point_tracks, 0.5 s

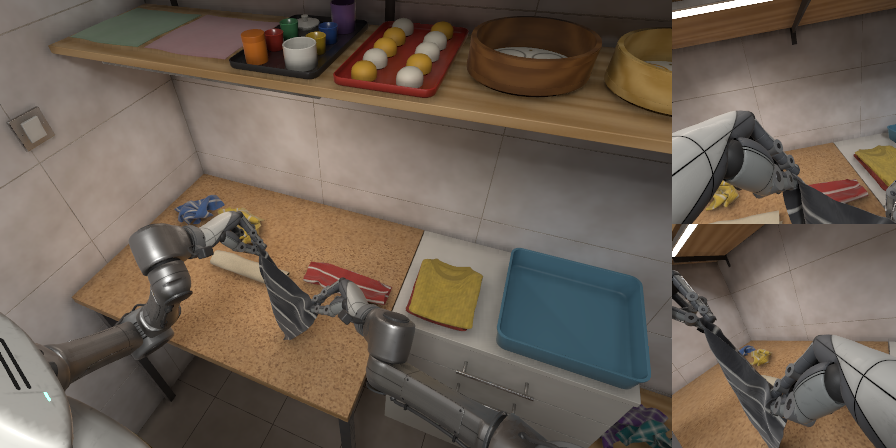R -44 184 938, -75 34 57, 15 -75 64, 0, tips 17 40 135, 27 53 135, 9 53 136, -11 46 60. L -176 51 921, 55 50 67, -20 86 -47, 0, tips 17 -42 136, 27 -53 135, 7 -51 136, -11 -46 61. Base. Camera 1806, -5 -72 -69
0: (356.7, 290.9, 0.870)
1: (314.9, 307.5, 0.932)
2: (316.5, 299.8, 0.945)
3: (0.017, 0.040, 0.135)
4: (0.027, 0.053, 0.135)
5: (0.009, 0.053, 0.136)
6: (-0.011, 0.046, 0.060)
10: (216.3, 218.5, 0.841)
11: (255.0, 249.6, 0.916)
12: (257.6, 241.8, 0.926)
13: (0.017, -0.042, 0.136)
14: (0.027, -0.053, 0.135)
15: (0.007, -0.051, 0.136)
16: (-0.011, -0.046, 0.061)
base: (0.000, 0.000, 0.000)

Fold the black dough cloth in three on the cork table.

0: (357.1, 286.1, 0.824)
1: (326.2, 307.1, 0.907)
2: (328.1, 299.1, 0.919)
3: (0.020, 0.062, 0.128)
4: (0.023, 0.043, 0.132)
5: (0.006, 0.042, 0.131)
6: (-0.011, 0.045, 0.060)
10: (219.5, 226.8, 0.855)
11: (252.3, 260.4, 0.931)
12: (256.0, 252.9, 0.941)
13: (0.019, -0.055, 0.132)
14: (0.024, -0.046, 0.133)
15: (0.006, -0.046, 0.133)
16: (-0.012, -0.047, 0.060)
